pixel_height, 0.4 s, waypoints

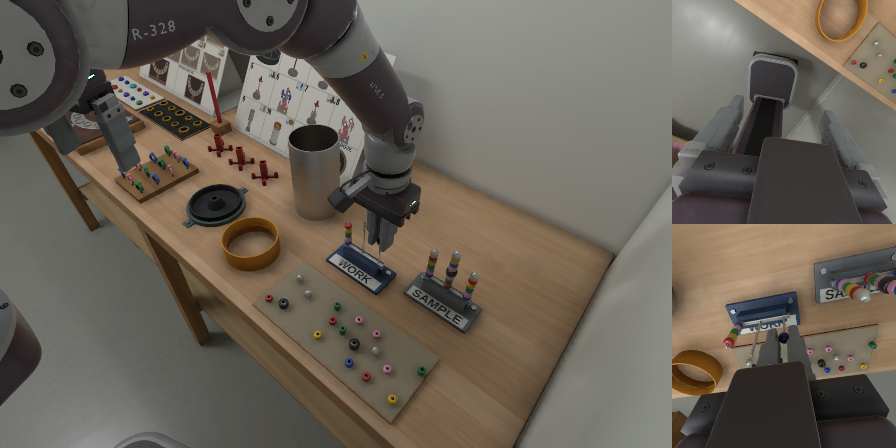R 71 488 462, 0 100 0, 75 0 -67, 13. L -321 299 448, 0 100 0, 93 0 -37, 94. Base. Camera 592, -1 70 71, 100 1 0

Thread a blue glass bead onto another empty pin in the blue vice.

R379253064500500500497 L096149293 B500500500
